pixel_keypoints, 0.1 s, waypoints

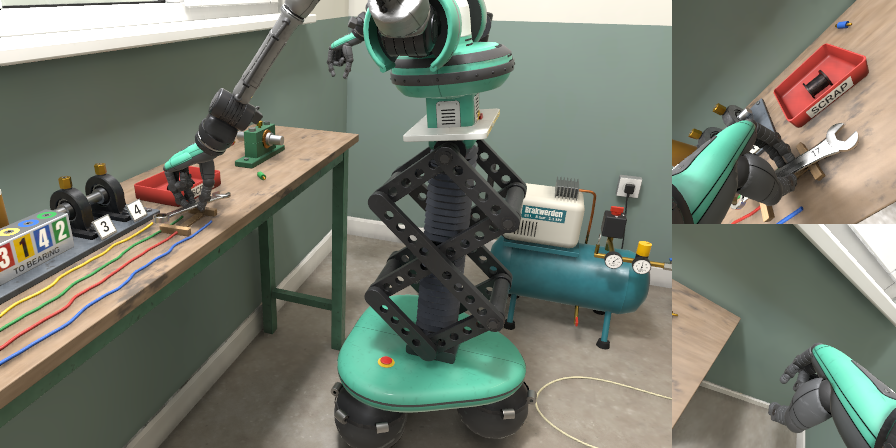R 11 -490 1770, -6 90 43, -85 -27 45, 17, tips 15 24 125, 15 69 125, 6 44 75, -10 40 66, -21 39 60. L -278 -42 1067, -4 93 37, 91 19 -36, 13, tips 15 -31 124, 24 -59 125, 6 -59 125, -10 -41 58, -21 -40 52. Base. Camera 1227, 1 -92 -40

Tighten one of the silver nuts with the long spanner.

R505217500506276501499273499t500500499i500500500m500500500r500500500l500500500 L355360501363451503355449499t502484495i499508497m500507497r500499498l500500500 B500500500
